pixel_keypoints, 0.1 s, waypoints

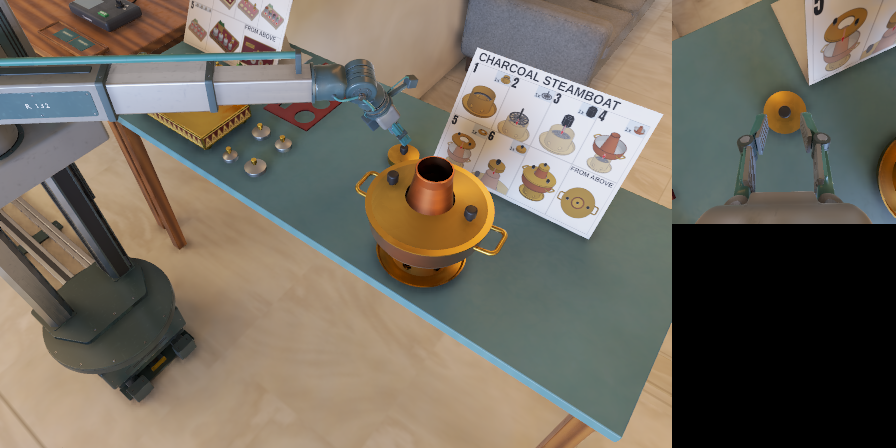R 158 -227 1255, 47 34 82, 49 67 -56, 42. Base. Camera 936, -3 -63 -78

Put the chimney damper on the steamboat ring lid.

R547336513558362512572383512 B500500500
